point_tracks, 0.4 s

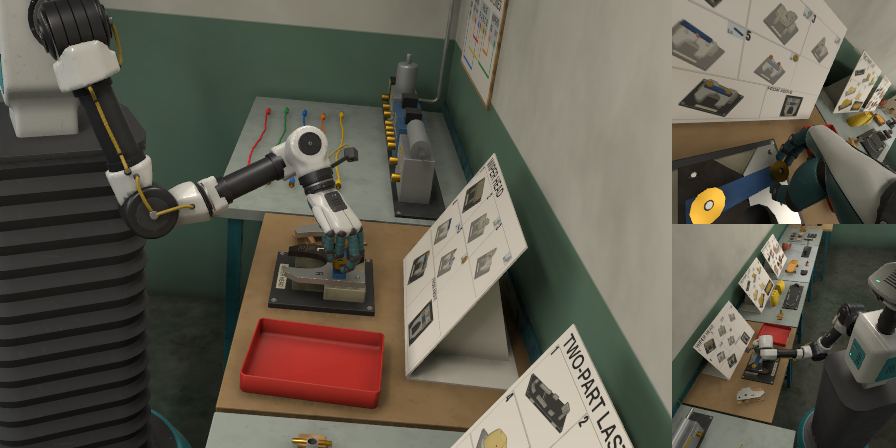R 8 69 1462, -8 89 44, 66 38 -65, 29, tips 15 24 124, 24 68 126, 6 68 126, -10 40 66, -22 39 59. Base. Camera 764, 9 -90 -42
0: (344.8, 202.0, 1.409)
1: (330.8, 254.2, 1.478)
2: (347.8, 264.8, 1.446)
3: (0.015, 0.024, 0.124)
4: (0.024, 0.068, 0.126)
5: (0.006, 0.068, 0.126)
6: (-0.010, 0.040, 0.066)
7: (-0.022, 0.039, 0.059)
base: (0.000, 0.000, 0.000)

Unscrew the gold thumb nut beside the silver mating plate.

0: (345.8, 201.7, 1.412)
1: (336.2, 256.2, 1.473)
2: (343.2, 262.8, 1.452)
3: (0.017, 0.039, 0.121)
4: (0.023, 0.060, 0.124)
5: (0.006, 0.061, 0.123)
6: (-0.010, 0.040, 0.063)
7: (-0.021, 0.039, 0.057)
